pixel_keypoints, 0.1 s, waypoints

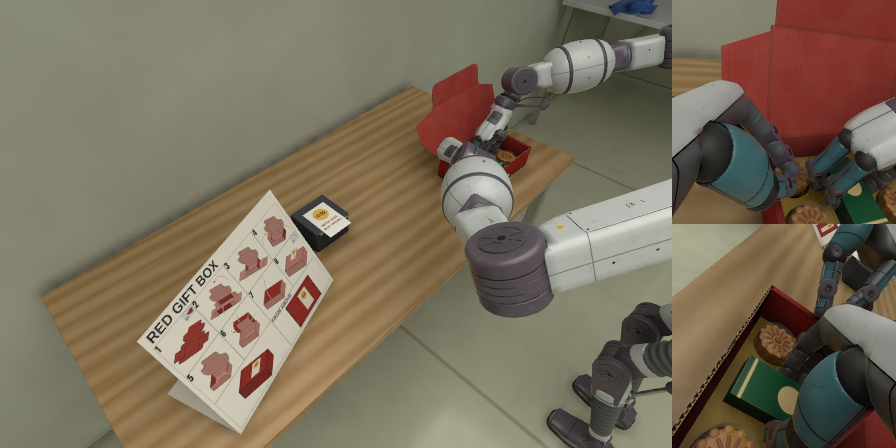R 475 -204 1378, 3 69 72, -76 49 -43, 44, tips 21 25 153, 29 90 154, 6 90 154. L 383 -188 1289, 53 18 83, 65 54 -53, 0, tips 21 -50 153, 30 -65 155, 6 -61 152. Base. Camera 1697, -4 -69 -72

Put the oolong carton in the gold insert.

R654356500652398498641409503t501518496i500489498m501497499 L613388503628410503623405503t500497499i500502499m499498502 B500500500
